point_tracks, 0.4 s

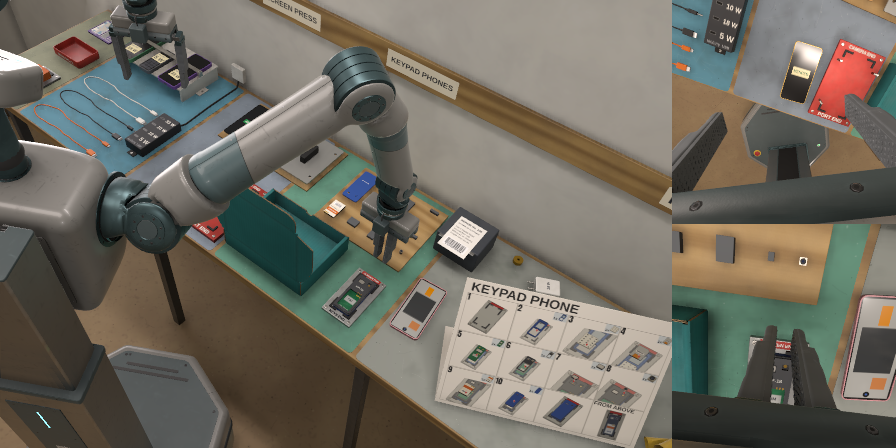R 113 74 1504, -5 63 77, 78 51 -36, 16. L -423 -345 1456, -5 63 77, 99 16 -6, 128. Base. Camera 1279, 5 -63 -77
0: (387.5, 222.1, 1.411)
1: (375.5, 249.7, 1.510)
2: (387.6, 257.5, 1.497)
10: (145.3, 31.6, 1.364)
11: (185.4, 80.6, 1.452)
12: (124.4, 71.6, 1.461)
base: (0.000, 0.000, 0.000)

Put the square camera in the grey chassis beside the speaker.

0: (408.1, 210.1, 1.457)
1: (395.3, 237.5, 1.556)
2: (407.2, 245.0, 1.543)
10: (145.7, 31.6, 1.364)
11: (185.6, 80.7, 1.452)
12: (124.6, 71.6, 1.461)
